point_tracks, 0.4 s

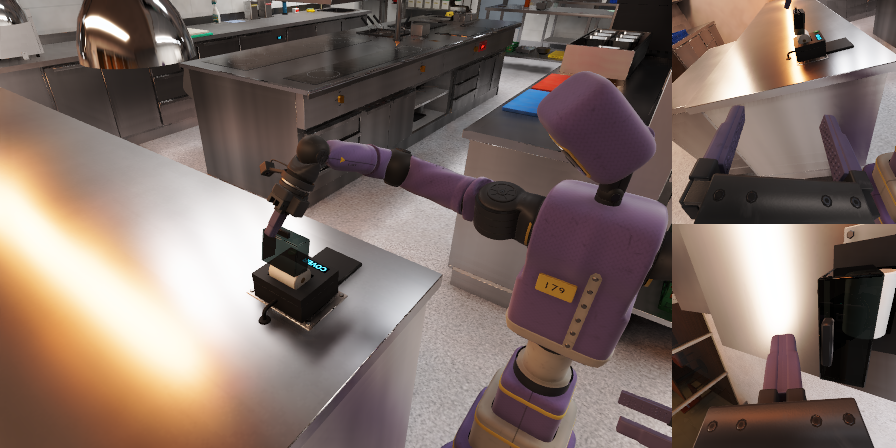R -129 13 849, -48 86 20, 52 10 85, 0. L 360 232 518, -80 -26 54, 57 -7 82, 68. Camera 679, 0 -85 -53
0: (298.3, 176.8, 0.825)
1: (267.6, 228.8, 0.840)
2: (274.0, 229.7, 0.857)
10: (761.1, 468.6, 0.453)
11: (629.4, 398.1, 0.554)
12: (629.0, 429.6, 0.482)

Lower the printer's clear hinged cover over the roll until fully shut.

0: (309.9, 184.0, 0.863)
1: (279.8, 233.6, 0.877)
2: (285.8, 234.3, 0.894)
10: (761.1, 467.4, 0.454)
11: (629.6, 397.2, 0.555)
12: (629.3, 428.4, 0.483)
